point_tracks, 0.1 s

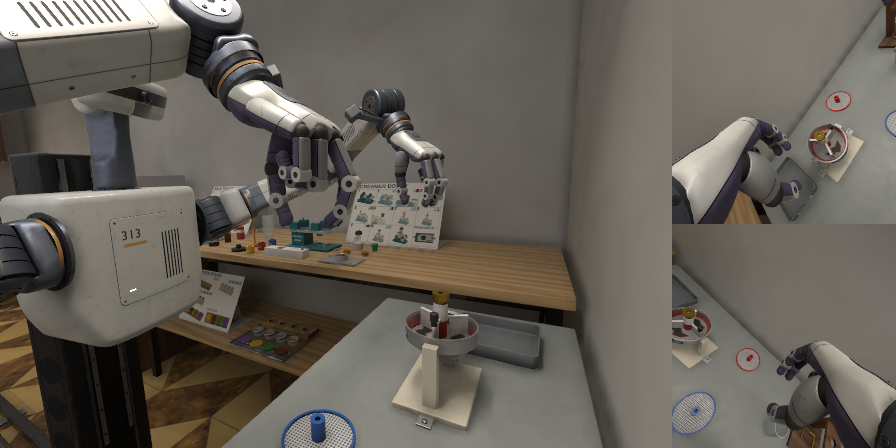R -28 -11 355, 4 99 15, 93 2 -36, 41, tips 15 18 125, 24 74 126, 6 74 125, -10 40 66, -21 39 59. L 159 -50 650, 4 99 16, -58 -10 80, 43, tips 15 -17 125, 24 -75 126, 6 -76 125, -10 -40 66, -22 -39 60. Base. Camera 393, -4 -99 -15
0: (302.4, 95.9, 0.337)
1: (283.8, 212.6, 0.366)
2: (335.2, 212.9, 0.345)
3: (0.015, 0.018, 0.125)
4: (0.024, 0.074, 0.126)
5: (0.006, 0.074, 0.125)
6: (-0.010, 0.040, 0.066)
7: (-0.021, 0.039, 0.059)
10: (415.4, 134.8, 0.632)
11: (403.6, 197.0, 0.676)
12: (428.8, 198.3, 0.625)
13: (0.015, -0.017, 0.125)
14: (0.024, -0.075, 0.126)
15: (0.006, -0.076, 0.125)
16: (-0.010, -0.040, 0.066)
17: (-0.022, -0.039, 0.060)
base: (0.000, 0.000, 0.000)

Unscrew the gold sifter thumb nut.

0: (302.3, 96.0, 0.337)
1: (284.4, 212.7, 0.366)
2: (334.0, 213.1, 0.345)
3: (0.015, 0.020, 0.125)
4: (0.024, 0.073, 0.126)
6: (-0.011, 0.040, 0.066)
10: (423.5, 156.8, 0.601)
11: (413.1, 220.2, 0.647)
12: (435.0, 224.1, 0.592)
13: (0.015, -0.018, 0.125)
14: (0.024, -0.073, 0.125)
15: (0.006, -0.075, 0.125)
16: (-0.010, -0.041, 0.066)
17: (-0.021, -0.039, 0.060)
